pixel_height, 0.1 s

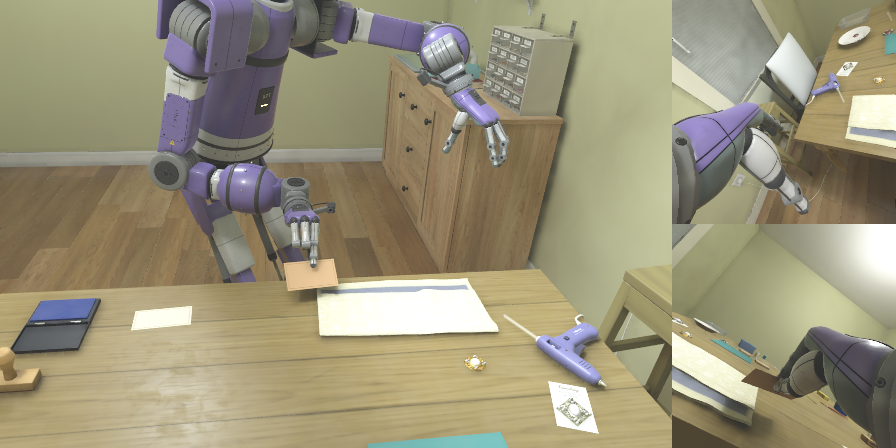R -29 542 851, 13 64 -75, 8 -76 -64, 0, tips 15 39 125, 17 51 126, 6 44 68, -10 41 61. L 308 378 1047, 0 100 0, -79 0 61, 96, tips 15 12 123, 21 -106 124, 4 -106 125, -13 -107 122. Camera 612, 2 47 88, 100 -3 0

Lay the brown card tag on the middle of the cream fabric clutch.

R339265071501493497500t501508497i501494498m500500500r500500501 L470154234
